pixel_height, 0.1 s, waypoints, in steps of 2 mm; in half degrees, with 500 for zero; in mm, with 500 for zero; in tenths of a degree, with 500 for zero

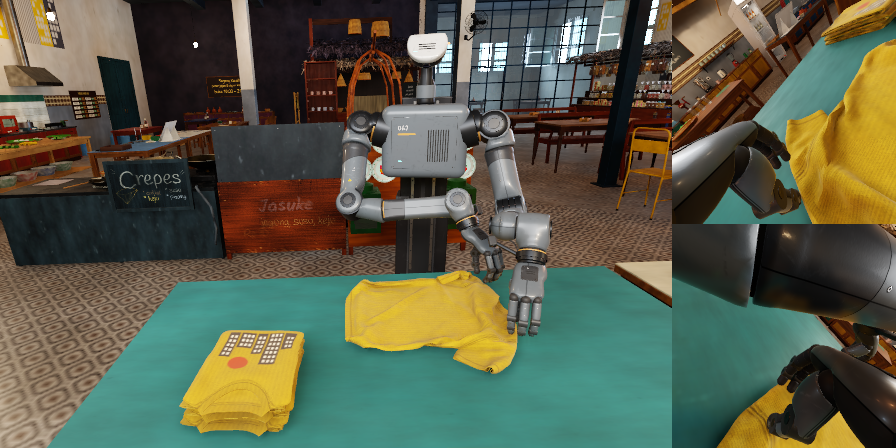R 415 506 1021, 0 100 0, 50 0 -87, 39, tips 16 19 123, 26 75 125, 6 75 125, -15 75 121. L 395 509 770, 0 100 0, 41 1 91, 39, tips 16 -19 124, 26 -75 125, 6 -74 125, -15 -75 121. Base. Camera 1367, -1 32 95, 100 3 0

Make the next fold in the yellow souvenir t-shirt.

R485272429500500500499t500500500i500499500m500499500r500499500 L514322428499500500499t500499500i500501500m500500500r500502500 B500500501
